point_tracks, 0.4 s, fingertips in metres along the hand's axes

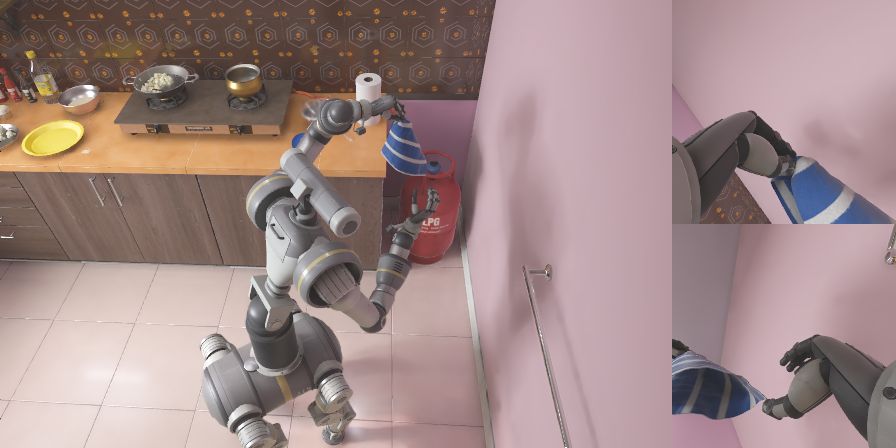R 297 -111 1726, 2 -100 -4, 65 4 -76, 49, tips 13 9 104, 18 70 105, 3 70 105, -10 70 102, -22 69 93. L 209 -337 1592, 73 33 60, -63 66 41, 0, tips 12 -32 105, 18 -40 105, 3 -39 106, -10 -39 102, -23 -40 92. Camera 1421, -4 -70 -71
0: (421.3, 225.6, 1.731)
1: (414.3, 190.6, 1.752)
2: (430.0, 190.3, 1.700)
3 thumb: (0.013, 0.009, 0.104)
4 index: (0.018, 0.070, 0.105)
5 middle: (0.003, 0.070, 0.105)
6 ring: (-0.010, 0.070, 0.102)
7 little: (-0.022, 0.069, 0.093)
10: (375.4, 97.8, 1.520)
11: (399.3, 118.2, 1.596)
12: (403.7, 113.5, 1.588)
13 thumb: (0.012, -0.032, 0.105)
14 index: (0.018, -0.040, 0.105)
15 middle: (0.003, -0.039, 0.106)
16 ring: (-0.010, -0.039, 0.102)
17 little: (-0.023, -0.040, 0.092)

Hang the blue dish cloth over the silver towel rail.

0: (420.6, 224.2, 1.741)
1: (412.7, 189.3, 1.760)
2: (429.9, 189.1, 1.715)
4 index: (0.018, 0.071, 0.105)
6 ring: (-0.010, 0.071, 0.102)
7 little: (-0.023, 0.072, 0.091)
10: (379.0, 95.4, 1.493)
11: (403.9, 115.6, 1.568)
12: (408.2, 110.7, 1.559)
13 thumb: (0.019, -0.070, 0.080)
14 index: (0.015, -0.019, 0.093)
15 middle: (0.005, -0.027, 0.099)
